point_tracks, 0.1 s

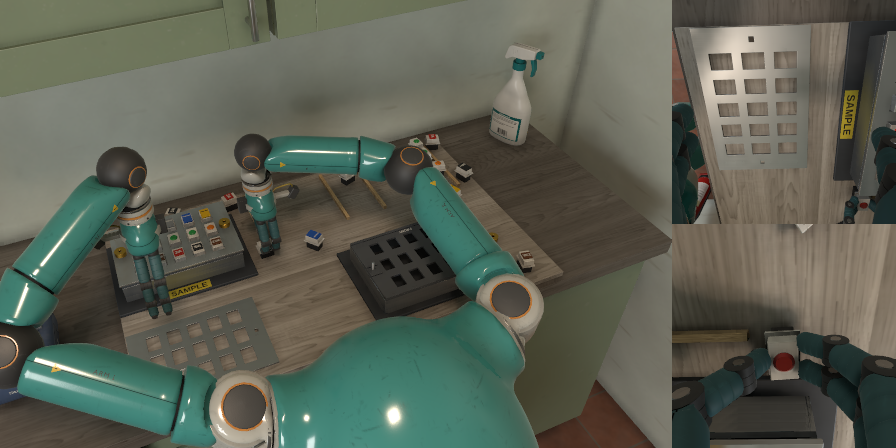R -152 38 1354, 3 74 67, 41 60 -69, 17, tips 0 -18 145, 12 17 146, -12 17 146. L -317 95 1098, 3 75 66, -31 -62 72, 126, tips 0 76 146, 12 -74 147, -12 -74 147. Base. Camera 1880, -3 -75 -66
0: (258.7, 197.6, 1.274)
1: (262.0, 235.1, 1.367)
2: (267.7, 245.7, 1.342)
3: (0.000, -0.018, 0.145)
4: (0.012, 0.017, 0.146)
5: (-0.012, 0.017, 0.146)
10: (138.5, 226.1, 1.019)
11: (150.4, 249.9, 1.151)
12: (159.0, 307.1, 1.046)
13: (0.000, 0.076, 0.146)
14: (0.012, -0.074, 0.147)
15: (-0.012, -0.074, 0.147)
base: (0.000, 0.000, 0.000)

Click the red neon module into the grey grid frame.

0: (258.1, 193.4, 1.267)
1: (262.5, 233.4, 1.355)
2: (266.0, 239.9, 1.339)
3: (0.000, -0.007, 0.141)
4: (0.012, 0.008, 0.143)
5: (-0.012, 0.007, 0.142)
10: (138.5, 226.1, 1.019)
11: (150.4, 250.0, 1.150)
12: (159.0, 307.0, 1.046)
